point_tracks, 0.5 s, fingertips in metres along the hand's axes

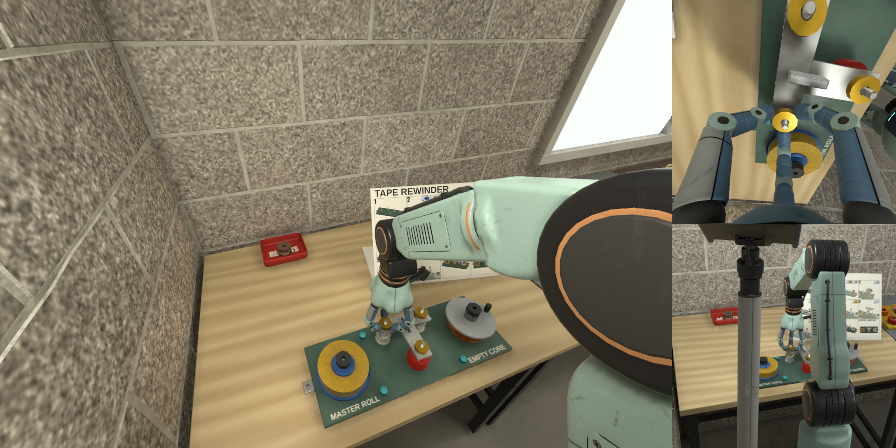R 116 228 616, 0 81 58, -3 58 -81, 28, tips 0 -21 146, 20 11 146, -19 11 147. Base. Camera 619, 0 -81 -58
0: (390.7, 286.0, 0.546)
1: (383.4, 311.8, 0.635)
2: (386.0, 329.9, 0.596)
3 thumb: (0.000, -0.021, 0.146)
4 index: (0.020, 0.011, 0.146)
5 middle: (-0.019, 0.011, 0.147)
base: (0.000, 0.000, 0.000)

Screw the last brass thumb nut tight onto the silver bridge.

0: (390.9, 286.2, 0.546)
1: (388.4, 317.0, 0.624)
2: (380.8, 324.8, 0.607)
3 thumb: (0.000, -0.007, 0.141)
4 index: (0.002, 0.001, 0.138)
5 middle: (-0.001, 0.001, 0.137)
